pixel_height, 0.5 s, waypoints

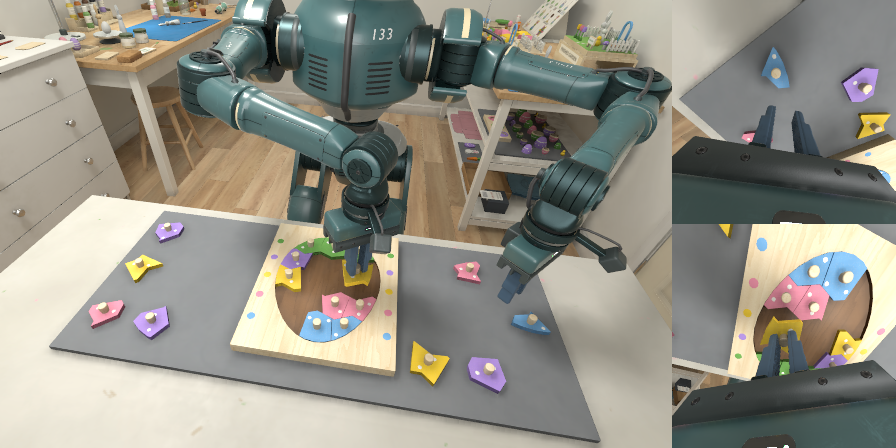R 53 447 416, -1 100 1, -91 0 -41, 12. L 311 453 377, -1 100 0, -80 -1 -60, 24. Base. Camera 529, 2 65 76, 100 -4 0

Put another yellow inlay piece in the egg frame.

R364274059499496500488 L538308057500517500500 B500500500
